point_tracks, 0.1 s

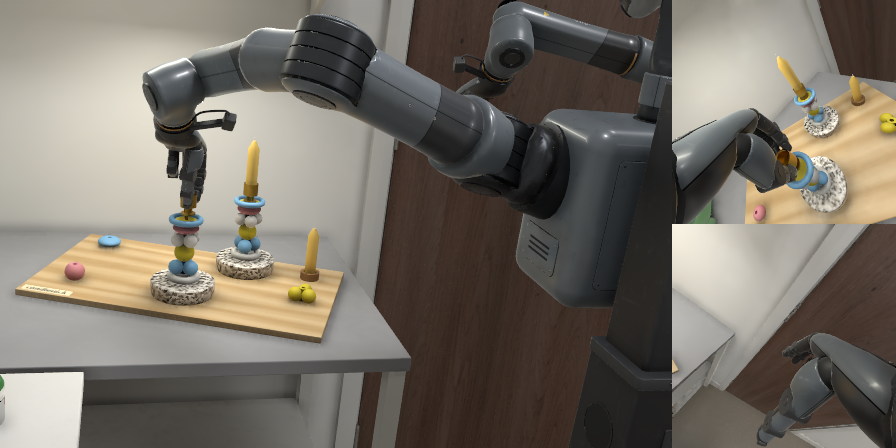R 238 -158 1507, -11 94 31, -22 -33 92, 96, tips 17 -13 122, 29 106 123, 6 107 125, -18 107 121. L -245 -46 1329, -10 95 30, 0 30 -95, 20, tips 17 -30 123, 25 -66 125, 6 -66 124, -14 -43 56. Base. Camera 1382, 11 -94 -31
0: (471.0, 76.3, 1.470)
1: (472.5, 147.0, 1.454)
2: (449.9, 132.9, 1.561)
3: (0.017, -0.013, 0.122)
4: (0.029, 0.106, 0.123)
5: (0.006, 0.107, 0.125)
6: (-0.018, 0.107, 0.121)
10: (191.7, 124.5, 1.293)
11: (186.3, 198.5, 1.310)
12: (190.4, 192.1, 1.348)
13: (0.017, -0.030, 0.123)
14: (0.025, -0.066, 0.125)
15: (0.006, -0.066, 0.124)
16: (-0.014, -0.043, 0.056)
base: (0.000, 0.000, 0.000)

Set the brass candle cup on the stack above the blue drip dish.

0: (471.2, 76.3, 1.470)
1: (472.7, 147.0, 1.454)
2: (450.0, 132.9, 1.561)
10: (190.2, 125.1, 1.290)
11: (185.6, 198.0, 1.315)
12: (188.2, 193.9, 1.339)
13: (0.018, -0.040, 0.121)
14: (0.025, -0.061, 0.123)
15: (0.006, -0.061, 0.123)
16: (-0.013, -0.043, 0.056)
